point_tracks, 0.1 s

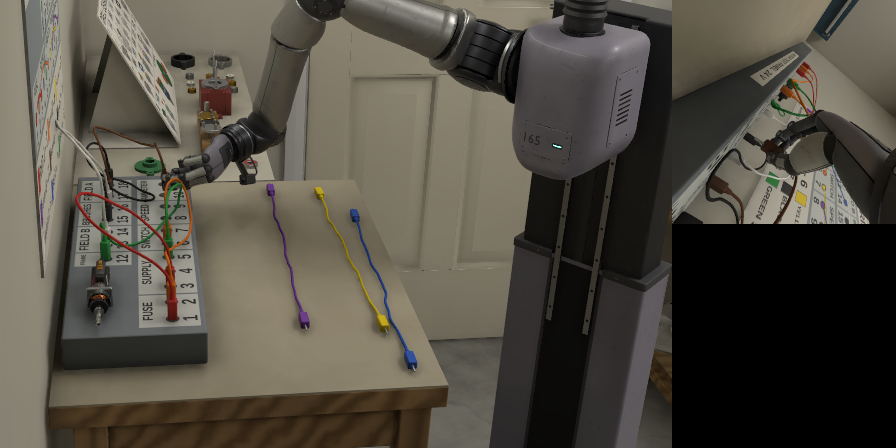R -272 -74 1822, -97 25 -6, 15 38 -91, 8, tips 13 28 105, 21 47 106, 6 50 105, -8 36 47. Base. Camera 1700, 5 -90 -42
0: (239.7, 159.4, 1.829)
1: (167.9, 174.7, 1.835)
2: (168.2, 180.5, 1.809)
3: (0.013, 0.028, 0.105)
4: (0.021, 0.047, 0.106)
5: (0.006, 0.050, 0.105)
6: (-0.008, 0.036, 0.047)
base: (0.000, 0.000, 0.000)

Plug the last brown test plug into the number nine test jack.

0: (239.4, 168.1, 1.835)
1: (167.8, 184.1, 1.837)
2: (168.0, 188.3, 1.819)
3: (0.014, 0.049, 0.097)
4: (0.017, 0.036, 0.101)
5: (0.005, 0.040, 0.101)
6: (-0.008, 0.035, 0.048)
